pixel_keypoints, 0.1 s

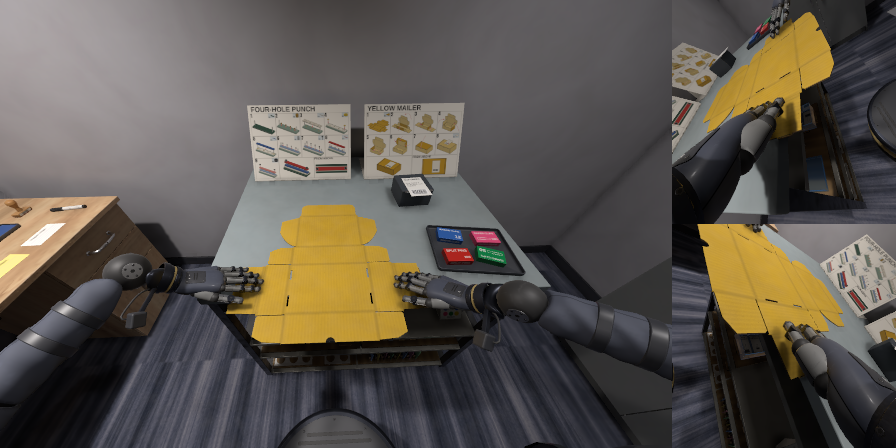R 240 226 585, -5 69 73, -72 -52 45, 30, tips 56 104 74, 27 143 96, 4 155 99, -18 145 97, -39 120 89. L -300 210 599, 7 70 71, -93 30 -20, 30, tips 55 -104 74, 27 -144 97, 4 -153 102, -18 -145 97, -40 -123 85. Base. Head -2 44. Camera 1411, 0 -72 -69

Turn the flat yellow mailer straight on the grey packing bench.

R611589480600632485585615480t500500500i500500500m499493508r500500501l499503496 L364576483377617485393608483t500500500i500500500m502506507r500500500l500500500 B500500500
